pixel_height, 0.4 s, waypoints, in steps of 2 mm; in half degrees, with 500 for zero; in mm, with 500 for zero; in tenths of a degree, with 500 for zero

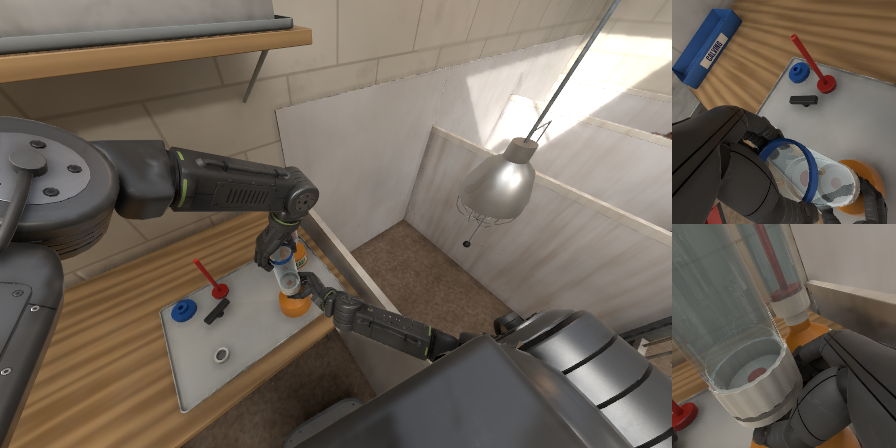R -133 626 327, -90 44 3, 3 -1 100, 34, tips 13 10 104, 19 57 105, 4 57 106, -10 61 102, -22 61 91. L -136 454 322, 19 98 6, 93 -20 32, 53, tips 14 -7 105, 18 -73 105, 3 -73 105, -11 -69 102, -23 -70 92. Base. Camera 1571, 0 73 68, 100 0 0

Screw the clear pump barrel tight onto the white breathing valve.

R291286472500500500485t502536489i498485495m500491497r500496500l498497500 L280254558501618499485t501465491i499523497m501514498r500503500l500503500 B500500500
